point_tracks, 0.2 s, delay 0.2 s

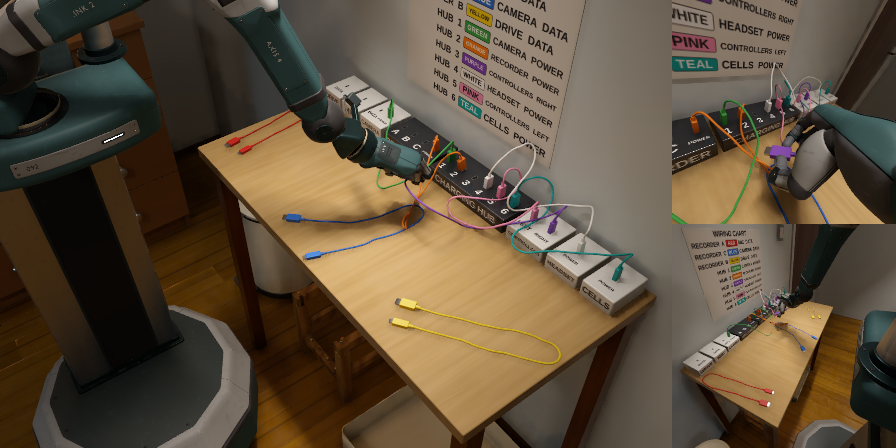R 142 -89 1285, 27 37 89, 90 23 -37, 5, tips 17 33 106, 18 60 108, 6 45 63. Base. Camera 897, -5 -73 -68
0: (396.2, 148.3, 1.178)
1: (402.0, 176.1, 1.289)
2: (414.2, 178.7, 1.280)
3: (0.017, 0.033, 0.106)
4: (0.018, 0.060, 0.108)
5: (0.006, 0.045, 0.063)
base: (0.000, 0.000, 0.000)

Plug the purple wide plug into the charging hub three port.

0: (418.5, 136.2, 1.172)
1: (418.3, 176.6, 1.273)
2: (428.7, 177.0, 1.268)
3: (0.017, 0.037, 0.104)
4: (0.019, 0.055, 0.105)
